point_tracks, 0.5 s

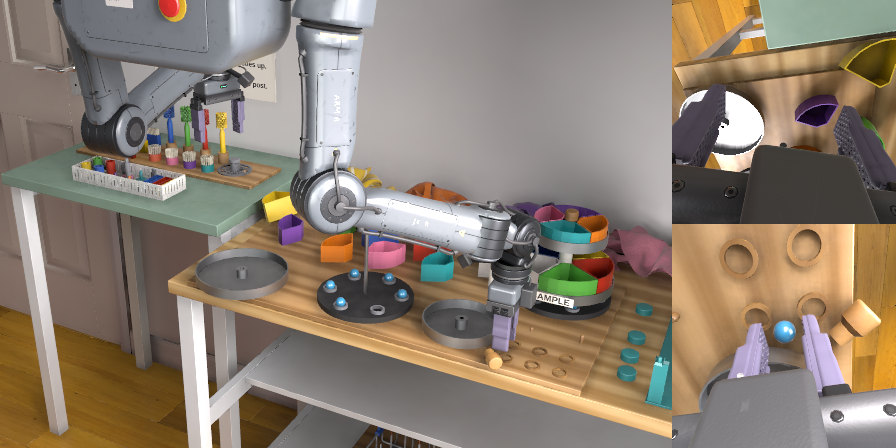R 301 204 1492, 0 91 41, -47 36 -81, 31. L -261 -206 1856, -1 91 40, 73 -27 63, 94. Base. Camera 830, 1 -91 -41
0: (508.9, 277.4, 1.443)
1: (507.3, 330.2, 1.512)
2: (498.6, 343.6, 1.471)
10: (215.6, 77.4, 1.808)
11: (238.6, 125.4, 1.892)
12: (196.9, 135.7, 1.820)
base: (0.000, 0.000, 0.000)

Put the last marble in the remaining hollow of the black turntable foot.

0: (508.5, 281.2, 1.445)
1: (504.4, 337.7, 1.502)
2: (501.0, 343.1, 1.486)
